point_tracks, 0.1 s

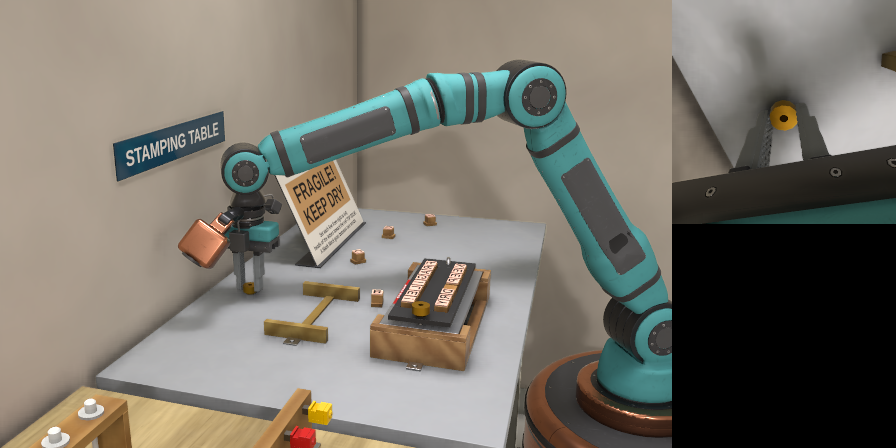R -164 113 1362, 1 96 29, 95 8 -31, 26. Camera 527, -1 -96 -29
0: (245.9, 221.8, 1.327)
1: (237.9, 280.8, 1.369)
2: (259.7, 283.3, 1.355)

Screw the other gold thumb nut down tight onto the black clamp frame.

0: (254.0, 201.8, 1.313)
1: (247.0, 262.2, 1.353)
2: (266.4, 263.9, 1.343)
